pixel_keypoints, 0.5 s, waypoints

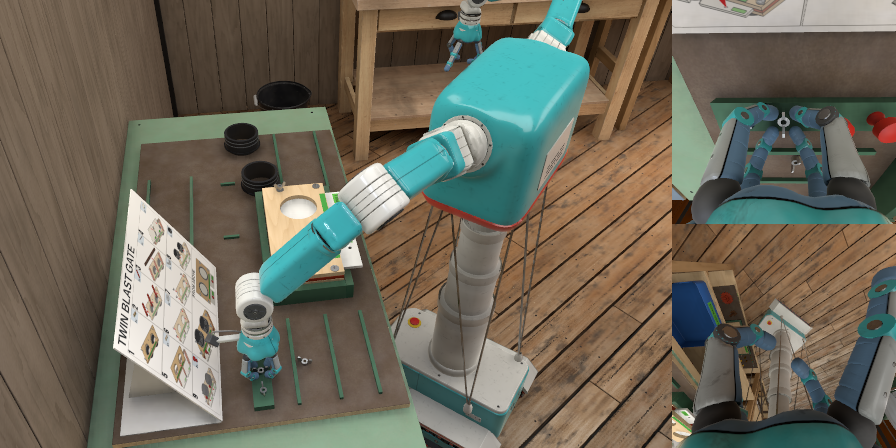R 388 -498 1957, -2 75 66, 77 44 -47, 27, tips 0 -20 111, 96 0 108, 0 21 111, -95 0 110. L -153 294 1308, -2 75 66, -81 -40 43, 22, tips 0 18 123, 18 0 123, 0 -18 123, -18 0 123. Base. Camera 1135, 2 -75 -67

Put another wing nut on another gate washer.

R631200500617251501633261499t500499500i500500500m500500500r498500498 L421657500420708498430718502t500492500i492500500m500508500r507500500 B500500500
